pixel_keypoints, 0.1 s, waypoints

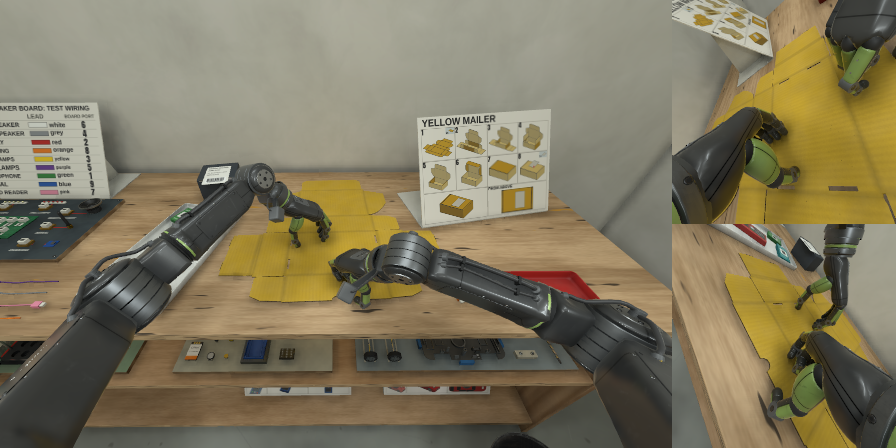R 27 148 581, -3 75 66, -60 -54 59, 32, tips 18 13 109, 16 78 107, 6 44 74, -10 40 66, -21 39 59. L -67 42 691, 0 77 63, -92 24 -30, 53, tips 15 -13 124, 21 -80 125, 4 -80 125, -12 -81 122, -27 -83 109. Base. Head 0 39. Camera 482, 0 -78 -63

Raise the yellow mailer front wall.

R515539502516602513506584497t494507497i500500500m500500500r500500501l500500501 L471477522461537517484529515t504499500i501501500m499499501r500500500 B501499500 E504503
